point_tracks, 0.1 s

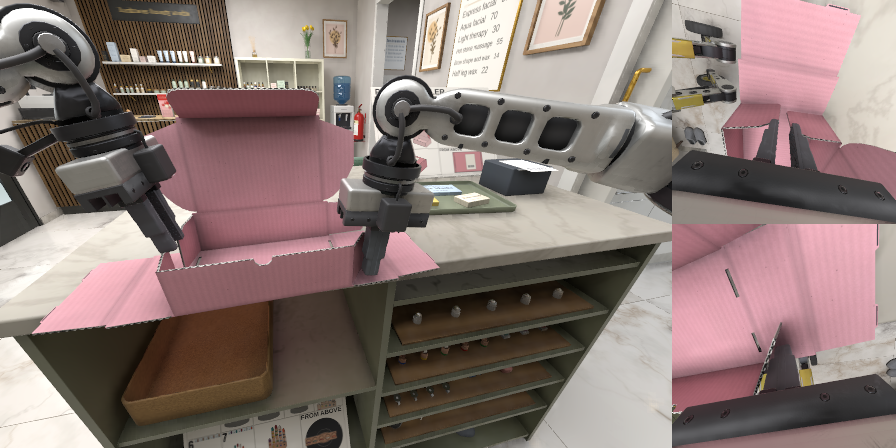R 50 60 372, -12 90 42, 97 2 22, 0. L -224 18 342, 18 84 52, -19 -49 85, 17. Base. Head -12 27. Camera 1121, 0 -89 -45
0: (386.2, 184.8, 0.321)
1: (363.1, 264.0, 0.370)
2: (376.0, 263.8, 0.375)
10: (111.1, 148.1, 0.280)
11: (172.8, 229.7, 0.358)
12: (162.7, 244.3, 0.326)
base: (0.000, 0.000, 0.000)
head: (-0.202, 0.468)

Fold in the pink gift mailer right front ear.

0: (368.2, 183.0, 0.331)
1: (342.2, 259.8, 0.378)
2: (355.2, 260.4, 0.383)
10: (115.9, 155.5, 0.285)
11: (175.3, 234.6, 0.363)
12: (164.6, 250.3, 0.329)
